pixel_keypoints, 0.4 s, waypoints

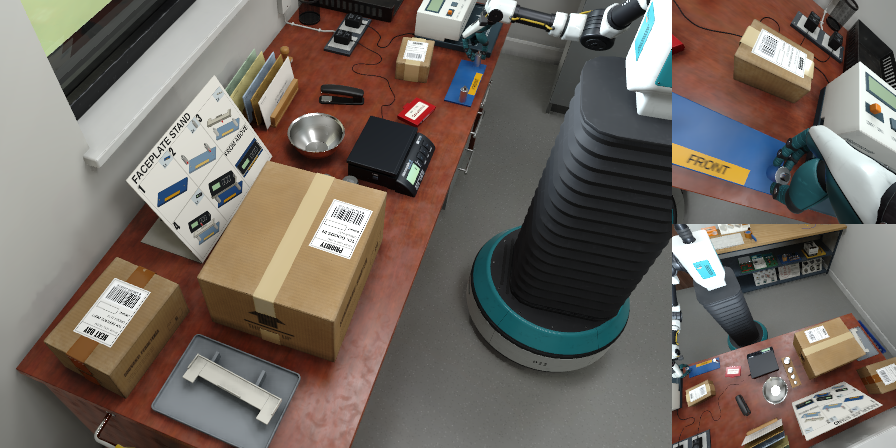R 482 -575 2014, 29 73 62, -79 -19 59, 19, tips 14 25 124, 25 58 125, 5 60 125, -10 42 56, -22 41 51. Base. Camera 1284, -1 -62 -79

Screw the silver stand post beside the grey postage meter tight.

R643194505640250500639246499t504526492i497488495m501486493r500500500l501499501 B500500500
